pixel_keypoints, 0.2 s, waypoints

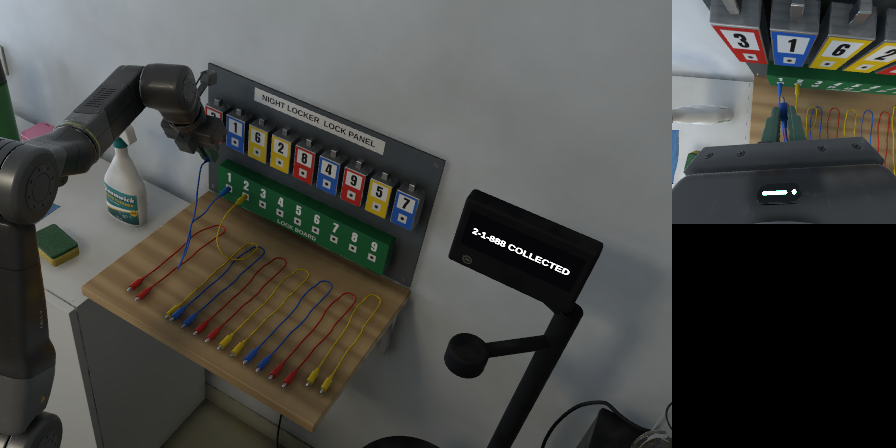R -256 -141 1327, 13 42 90, 93 27 -26, 10. Base. Camera 1858, 12 -75 -65

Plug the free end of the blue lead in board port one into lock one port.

R363341516380384516388389517
